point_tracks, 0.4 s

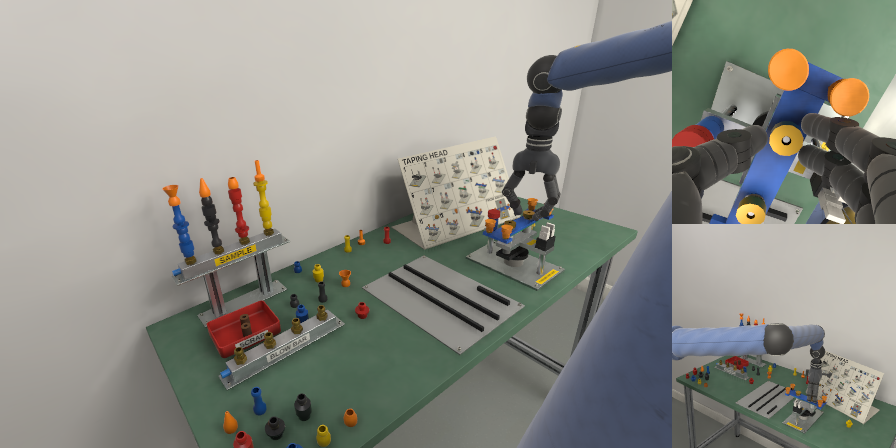R 537 -39 1095, 7 90 44, 83 19 -53, 28, tips 0 -26 177, 15 24 178, -15 24 178. Base. Camera 1495, -7 -89 -44
0: (534.0, 167.9, 1.042)
1: (518.3, 207.6, 1.107)
2: (536.9, 210.6, 1.082)
3: (0.000, -0.026, 0.177)
4: (0.015, 0.024, 0.178)
5: (-0.015, 0.024, 0.178)
base: (0.000, 0.000, 0.000)

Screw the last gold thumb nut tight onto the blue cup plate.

0: (533.7, 168.1, 1.043)
1: (520.2, 208.0, 1.106)
2: (534.5, 210.3, 1.086)
3: (0.000, -0.020, 0.177)
4: (0.015, 0.018, 0.178)
5: (-0.015, 0.019, 0.178)
